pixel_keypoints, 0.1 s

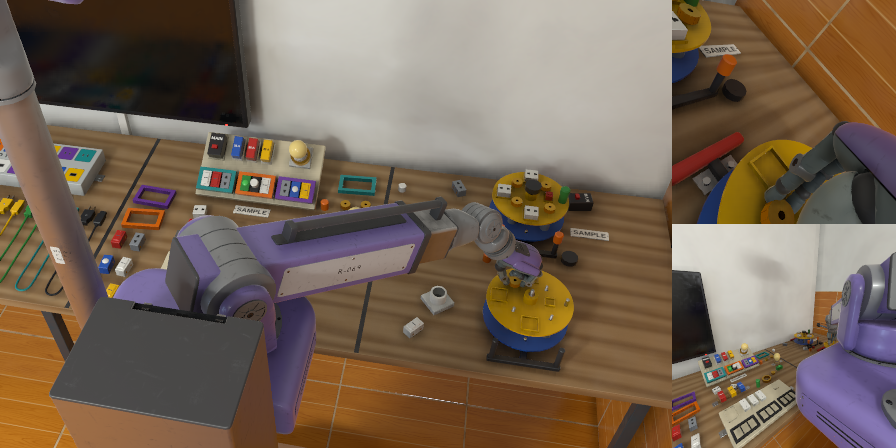R 379 117 1569, -1 69 72, 99 -8 9, 16, tips 16 31 121, 24 61 122, 6 64 122, -8 29 67, -16 30 57. Base. Camera 1312, 0 -69 -72

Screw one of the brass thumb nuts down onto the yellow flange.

R688524500672579502682584497t500510497i498493498m500493497r500500498l500500500
